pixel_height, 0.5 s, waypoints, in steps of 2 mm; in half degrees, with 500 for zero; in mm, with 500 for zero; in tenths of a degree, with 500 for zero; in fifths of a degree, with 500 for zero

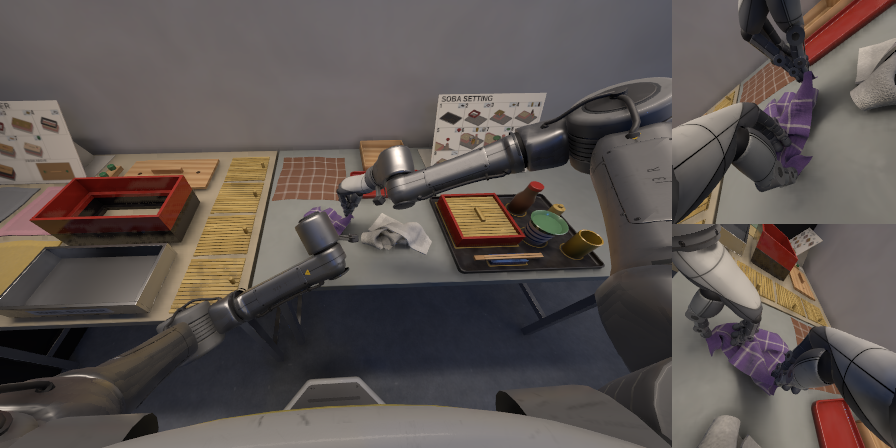R 44 544 508, 2 100 5, -89 0 45, 0, tips 19 51 134, 28 57 136, 6 48 132, -11 51 131. L -48 600 414, -3 100 -1, 14 0 -99, 33, tips 15 -26 134, 25 -75 136, 7 -75 135, -11 -76 131. Base. Head -3 50. Camera 1452, 0 77 64, 100 0 0

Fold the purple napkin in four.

R349209454t504531485i492478490m500497499r500500500 L320247419500499501499t500500500i500500500m500500500r500500500 B500500500 E500500
